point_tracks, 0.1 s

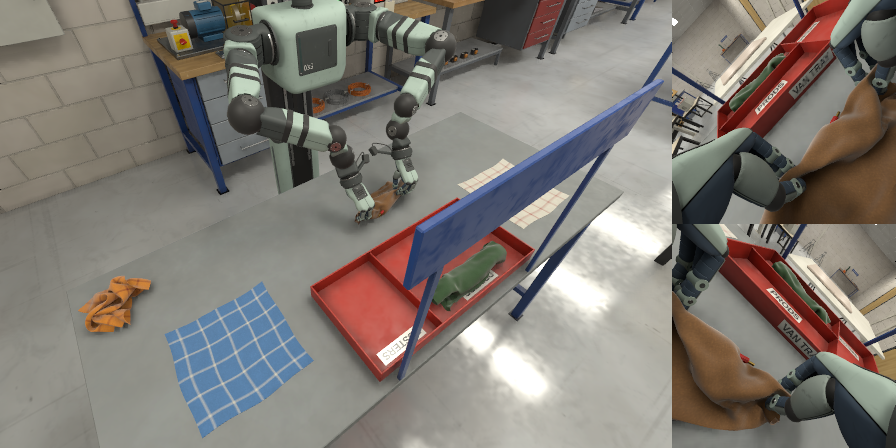R 88 -29 1050, 3 58 82, 56 66 -49, 0, tips 13 30 105, 18 42 106, 6 42 106, -11 38 102. L 206 -100 1107, -14 67 73, -56 -66 50, 2, tips 14 -22 104, 17 -36 103, 4 -37 105, -10 -39 102. Base. Camera 770, -1 -69 -72
0: (365.0, 187.9, 0.952)
1: (361.5, 211.6, 1.055)
2: (365.4, 215.8, 1.045)
3: (0.013, 0.030, 0.105)
4: (0.018, 0.042, 0.106)
5: (0.006, 0.042, 0.106)
6: (-0.011, 0.038, 0.102)
10: (409.4, 162.4, 1.020)
11: (396.2, 190.0, 1.112)
12: (400.6, 194.1, 1.102)
13: (0.014, -0.022, 0.104)
14: (0.017, -0.036, 0.103)
15: (0.004, -0.037, 0.105)
16: (-0.010, -0.039, 0.102)
base: (0.000, 0.000, 0.000)

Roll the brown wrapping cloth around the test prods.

0: (366.1, 189.7, 0.951)
1: (362.5, 213.2, 1.054)
2: (366.4, 217.4, 1.044)
3: (0.016, 0.057, 0.093)
4: (0.016, 0.026, 0.099)
5: (0.004, 0.033, 0.101)
6: (-0.011, 0.039, 0.102)
10: (409.8, 163.7, 1.020)
11: (396.7, 191.3, 1.113)
12: (400.7, 195.1, 1.103)
13: (0.014, -0.028, 0.102)
14: (0.017, -0.032, 0.101)
15: (0.004, -0.036, 0.104)
16: (-0.010, -0.038, 0.102)
